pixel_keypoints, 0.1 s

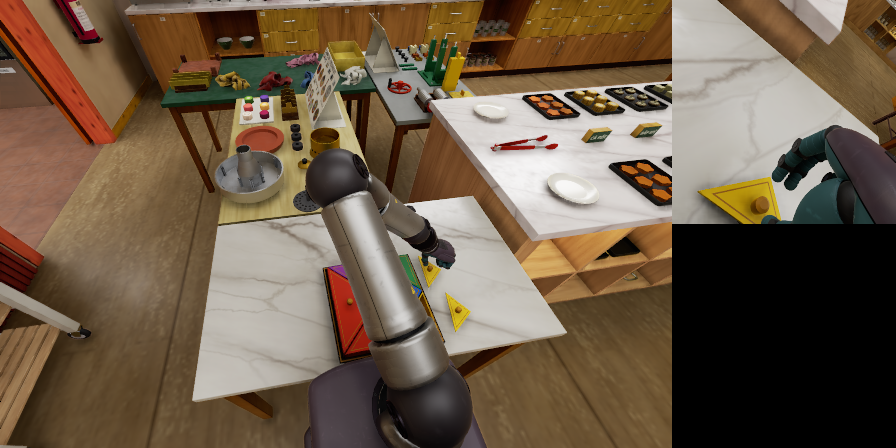R 313 123 894, 0 65 76, 99 -12 10, 30, tips 15 24 124, 24 69 125, 7 70 125, -10 40 66, -21 39 60. Base. Camera 825, 0 -65 -76

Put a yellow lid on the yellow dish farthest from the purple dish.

R606522501588557501603554501t500500500i500500500m500500500r500500499l500500500 B500500500
